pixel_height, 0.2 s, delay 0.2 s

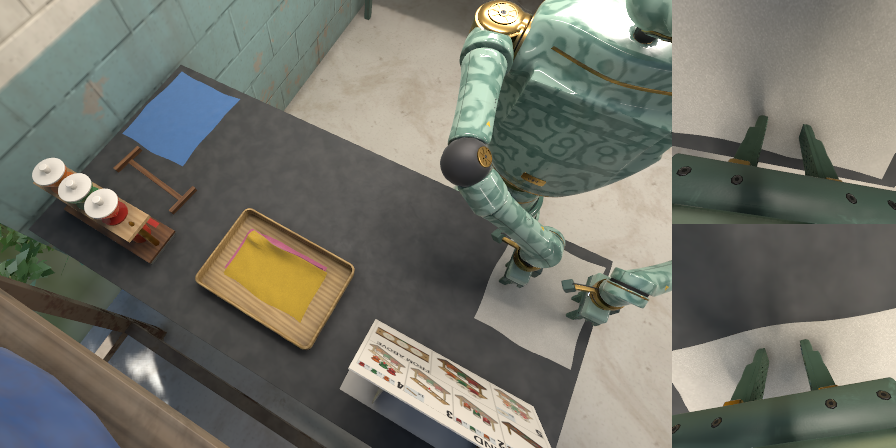R 436 1022 284, 0 100 0, 49 0 87, 39. L 593 1022 193, 0 100 -1, 49 1 87, 39. Base. Camera 1035, -2 92 39, 100 2 0

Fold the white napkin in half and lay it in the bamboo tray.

R506272011500500500494 L573307011500500500494
